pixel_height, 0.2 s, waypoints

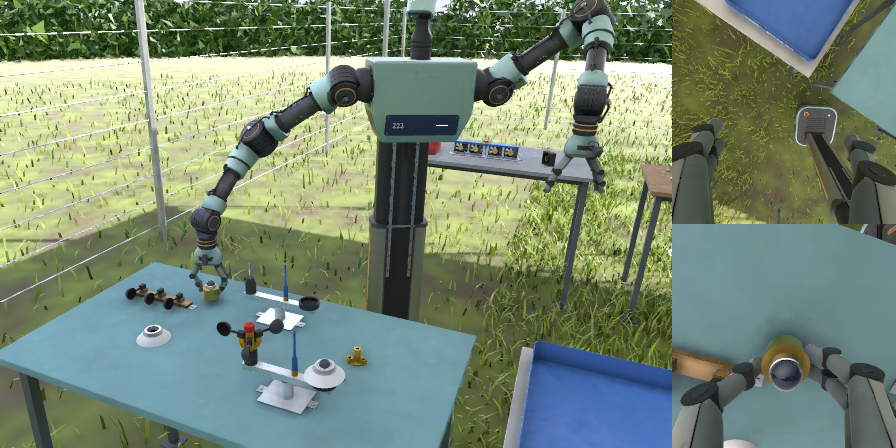R -393 836 1562, -1 100 1, 100 1 -7, 41, tips 0 -29 145, 12 29 146, -12 29 146. L 659 433 1420, 0 100 0, -99 0 -10, 126, tips 0 75 145, 12 -74 147, -12 -74 147. Base. Camera 885, 1 36 93, 100 -2 0

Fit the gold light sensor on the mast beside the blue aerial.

R240284059504455500485t500521493i500483495m500482495 L573186452500500500500 B500500500
